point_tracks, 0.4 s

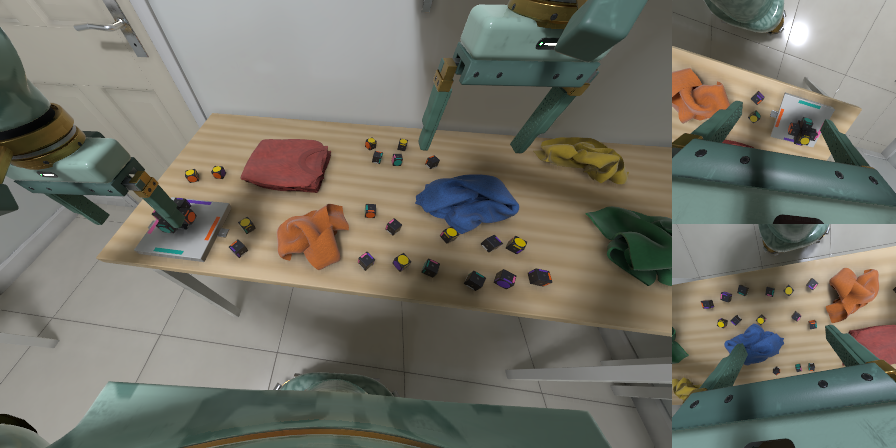R 175 -107 285, 0 56 83, -100 -4 3, 110. L -299 -11 334, 0 57 82, -100 -4 3, 110. Base. Head 3 56. Camera 481, 0 -56 -83
0: (546.6, 11.9, 0.186)
1: (525.2, 140.1, 0.283)
2: (421.3, 137.1, 0.287)
10: (50.7, 147.9, 0.235)
11: (92.6, 214.1, 0.336)
12: (177.5, 217.4, 0.332)
base: (0.000, 0.000, 0.000)
head: (0.049, 0.973)

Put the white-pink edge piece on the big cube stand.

0: (522.1, 52.3, 0.210)
1: (510.1, 157.5, 0.307)
2: (414.6, 154.5, 0.311)
10: (77.1, 166.4, 0.259)
11: (108.5, 223.6, 0.359)
12: (188.0, 226.8, 0.356)
